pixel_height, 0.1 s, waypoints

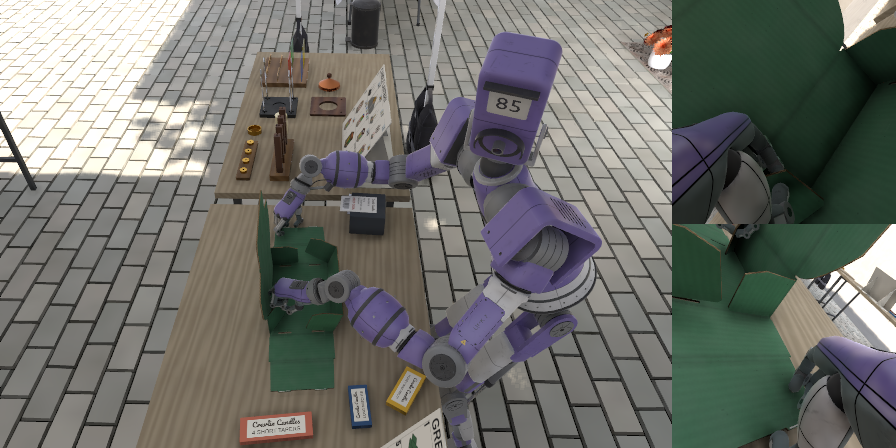R -135 1110 1188, -6 100 -6, -66 -8 -75, 28, tips 16 17 107, 16 77 107, 6 43 75, -10 40 66. L -136 1064 844, -41 91 -4, 85 36 -38, 0, tips 15 -40 105, 19 -53 108, 7 -46 61, -10 -43 56. Base. Camera 1108, 1 67 74, 100 -1 0

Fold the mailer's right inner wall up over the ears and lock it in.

R288232000500500500499t501499500i500500500m500499500r500500500 L278310034500500498500t503484489i503515488m500501502r500501501 B500500500
